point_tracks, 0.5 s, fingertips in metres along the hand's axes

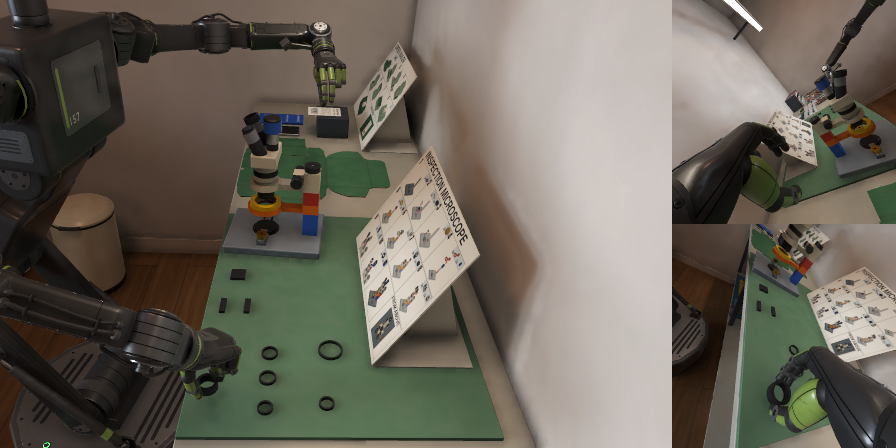R -211 259 895, -6 84 54, 47 -46 75, 30, tips 15 22 124, 23 67 126, 7 66 125, -10 41 57, -21 40 52. L -27 -329 1438, 6 100 5, -21 -4 98, 51, tips 15 -14 124, 24 -80 125, 6 -80 125, -10 -41 66, -21 -39 59. Base. Camera 778, 6 -84 -54
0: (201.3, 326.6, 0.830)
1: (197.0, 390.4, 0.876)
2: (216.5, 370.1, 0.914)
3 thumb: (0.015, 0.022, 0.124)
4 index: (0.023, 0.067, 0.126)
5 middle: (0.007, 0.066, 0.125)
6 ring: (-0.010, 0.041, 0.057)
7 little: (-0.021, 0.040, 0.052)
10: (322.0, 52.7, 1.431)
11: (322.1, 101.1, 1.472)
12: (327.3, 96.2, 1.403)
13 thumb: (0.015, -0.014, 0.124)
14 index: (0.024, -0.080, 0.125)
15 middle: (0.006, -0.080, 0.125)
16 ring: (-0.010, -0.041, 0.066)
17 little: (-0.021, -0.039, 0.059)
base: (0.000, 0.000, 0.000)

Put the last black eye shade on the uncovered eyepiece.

0: (201.7, 242.9, 0.877)
1: (206.7, 304.8, 0.931)
2: (220.5, 293.2, 0.955)
3 thumb: (0.016, 0.033, 0.122)
4 index: (0.023, 0.061, 0.124)
5 middle: (0.006, 0.062, 0.124)
6 ring: (-0.010, 0.044, 0.056)
7 little: (-0.021, 0.041, 0.051)
10: (322.0, 52.8, 1.432)
11: (322.1, 101.2, 1.473)
12: (327.3, 96.3, 1.404)
15 middle: (0.006, -0.079, 0.125)
